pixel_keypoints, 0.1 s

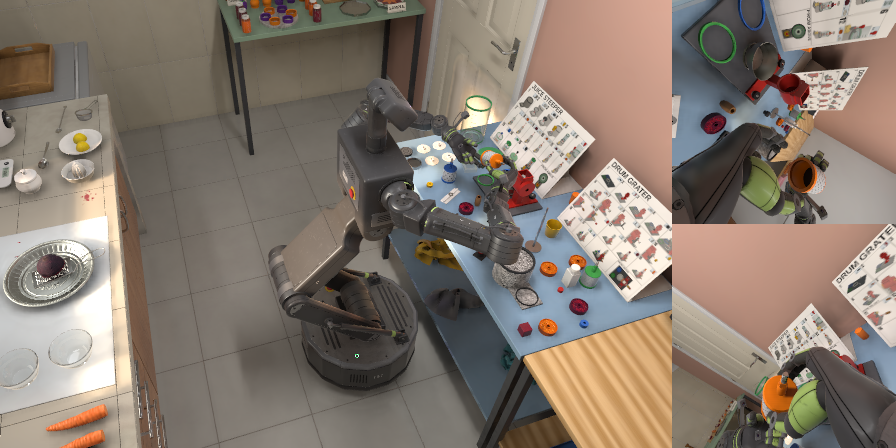R 566 -221 2004, -30 -69 65, 95 -21 21, 46, tips 15 14 124, 24 75 125, 6 75 125, -10 43 56, -22 41 51. L 533 -259 2103, 29 32 -90, -54 -73 -43, 69, tips 15 -5 124, 23 -88 125, 6 -89 125, -10 -40 66, -22 -39 60. Base. Camera 1569, 0 -69 -72

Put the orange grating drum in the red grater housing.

R675438500652407501664403499t503530493i498486497m500484494r500500500l501499501 L626387499637379498648410500t500500500i500500500m500500500r500500500l500500500 B500500500
